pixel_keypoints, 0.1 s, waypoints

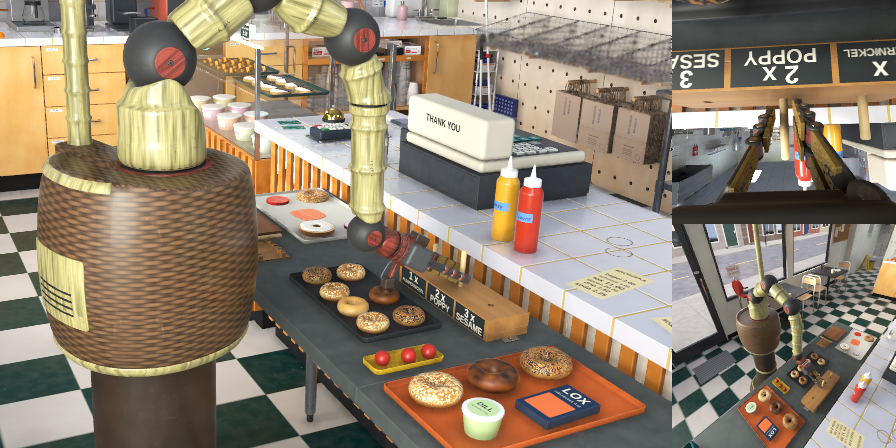R 279 116 2010, 78 35 52, -44 -30 85, 26. Base. Camera 1674, 4 -94 -33

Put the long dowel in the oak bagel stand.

R576544495620575496608565496 B500500500
